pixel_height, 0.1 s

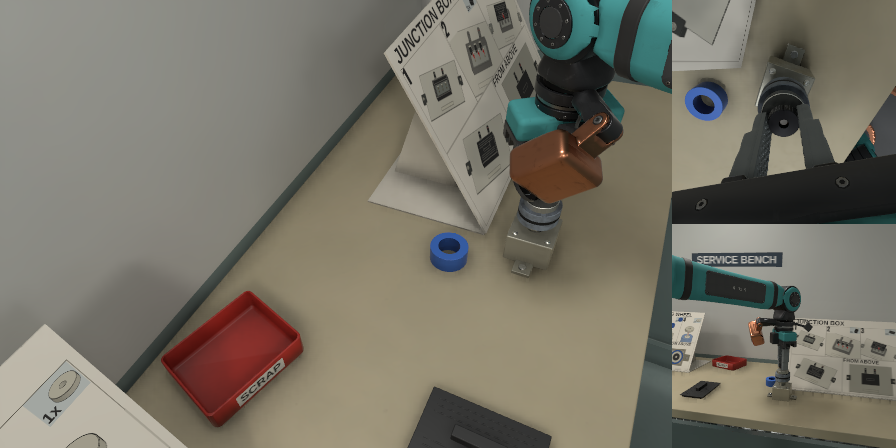R 214 447 478, 0 100 0, 100 0 6, 26. Camera 566, -8 71 70, 99 11 0

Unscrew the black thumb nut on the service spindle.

R544186118500500500510
